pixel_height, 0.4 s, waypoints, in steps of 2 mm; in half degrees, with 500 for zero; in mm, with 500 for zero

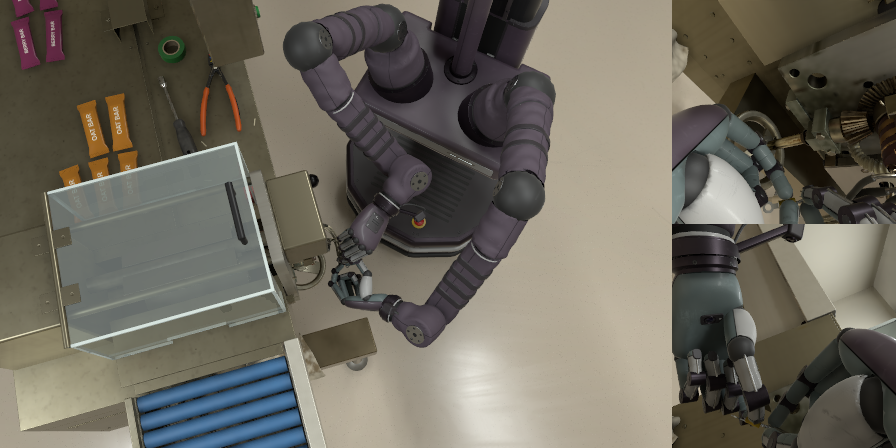R -25 1487 395, -65 72 -25, -21 -49 -85, 0, tips 14 35 141, 15 50 142, 7 36 68, -9 35 60, -23 34 54. L -27 1506 389, -40 -1 92, 80 -50 34, 0, tips 17 -32 122, 18 -49 123, 7 -36 72, -9 -34 63, -22 -33 57. Camera 2383, -3 95 30, 100 3 0

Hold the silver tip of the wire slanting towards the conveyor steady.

R342255448500500500501t501510497i501490496m500500500r500500501l500500500 L341259439t502496498i500503499m500500498r500500500l500499499
